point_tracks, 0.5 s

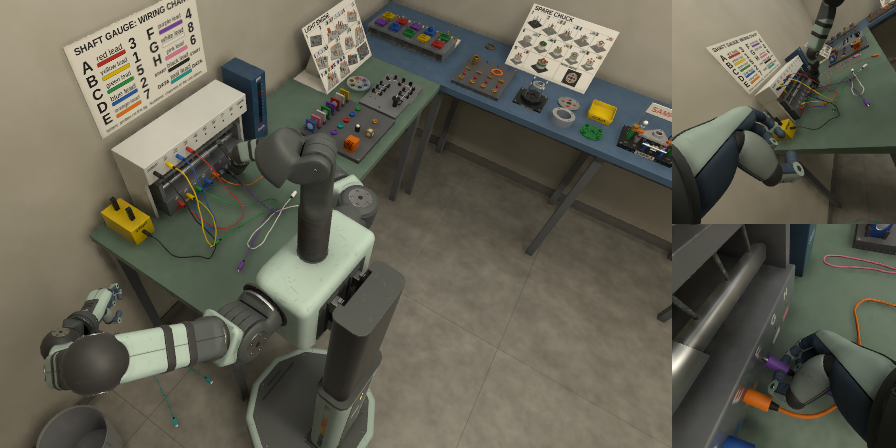R -415 -194 1662, -76 34 55, 49 -25 83, 2, tips 14 28 90, 16 48 91, 5 38 52, -8 36 47. L -518 197 1069, 13 28 95, 12 95 -30, 14, tips 14 -21 90, 14 -58 91, 6 -37 62, -8 -34 55. Base. Camera 2106, 8 -61 -79
0: (245.0, 157.7, 1.596)
1: (222.1, 171.7, 1.652)
2: (226.2, 170.7, 1.671)
3: (0.014, 0.028, 0.090)
4: (0.016, 0.048, 0.091)
5: (0.005, 0.038, 0.052)
6: (-0.008, 0.036, 0.047)
10: (87.3, 298.6, 0.955)
11: (119.9, 311.7, 1.064)
12: (120.3, 297.8, 1.074)
13: (0.014, -0.021, 0.090)
14: (0.014, -0.058, 0.091)
15: (0.006, -0.037, 0.062)
16: (-0.008, -0.034, 0.055)
base: (0.000, 0.000, 0.000)

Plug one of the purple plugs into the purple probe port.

0: (243.5, 155.2, 1.593)
1: (220.7, 169.1, 1.650)
2: (224.5, 168.3, 1.667)
3: (0.017, 0.045, 0.081)
4: (0.019, 0.033, 0.081)
10: (87.2, 298.8, 0.955)
11: (119.9, 311.7, 1.064)
12: (120.2, 297.8, 1.074)
15: (0.006, -0.036, 0.062)
16: (-0.009, -0.034, 0.056)
